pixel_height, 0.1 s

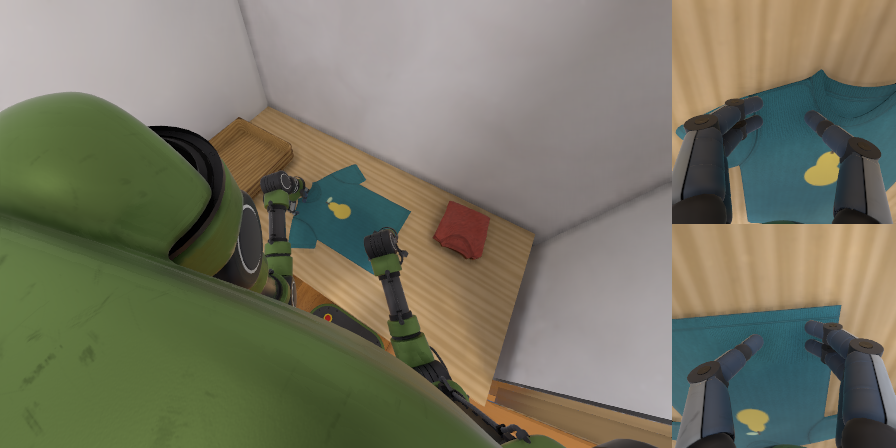R 163 814 293, 0 100 0, -55 0 -84, 46, tips 0 -32 146, 12 31 147, -12 31 147. L -153 814 502, 0 100 0, 55 0 83, 46, tips 0 32 145, 12 -31 146, -12 -31 146. Base. Camera 857, 0 89 45, 100 0 0

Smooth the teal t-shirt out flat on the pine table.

R378252035500500500501t500500500i500500500m500500500 L299206035500500500501t500500500i500499500m500499500 B500500500
